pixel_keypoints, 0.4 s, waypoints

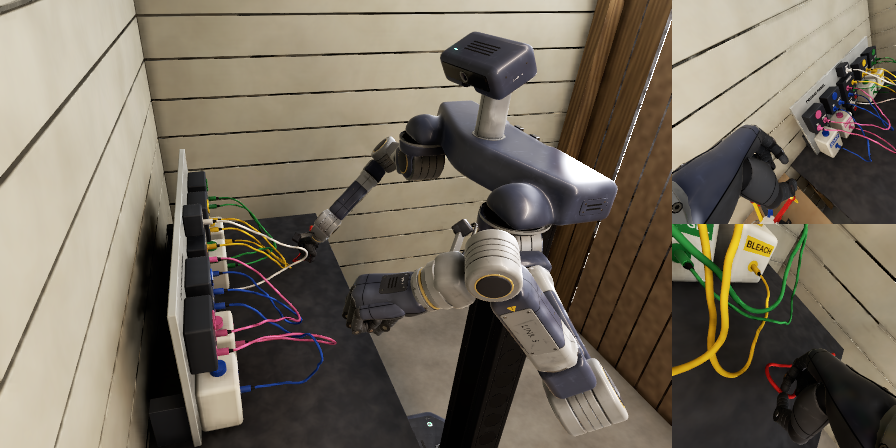R -105 130 1695, -2 86 50, -55 -43 72, 0, tips 18 37 107, 20 53 108, 6 45 64, -10 42 57, -22 41 52. L 47 154 732, -19 72 67, 95 31 -5, 12, tips 15 -28 124, 16 -66 125, 6 -44 75, -10 -40 66, -21 -39 59. Base. Camera 1014, 2 -86 -51

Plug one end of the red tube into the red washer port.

R476450464478497465475493466t501505498i501495498m500500500r499499500l500500500 L549572500538650500520642500t500500500i500500500m500500500r500500499l501500499 B500500500
